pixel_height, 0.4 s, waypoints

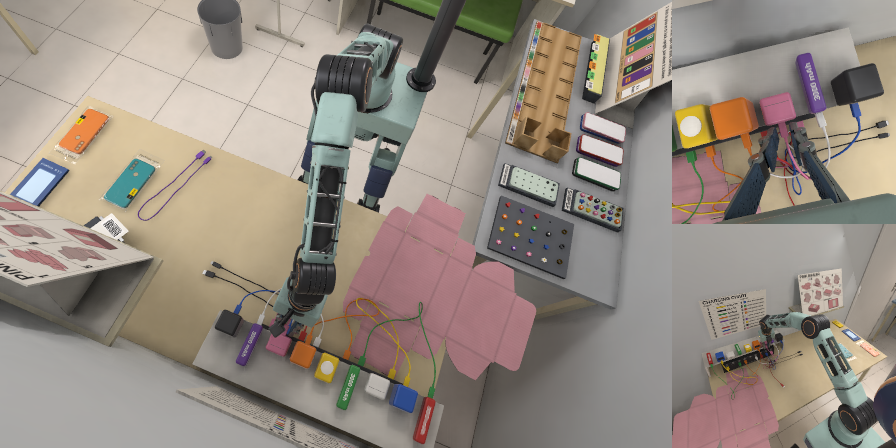R -24 961 120, -19 96 -20, -92 -10 38, 22. Base. Camera 1105, 9 92 38, 100 -10 0

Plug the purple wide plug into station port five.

R281299174498510499500 B500500500
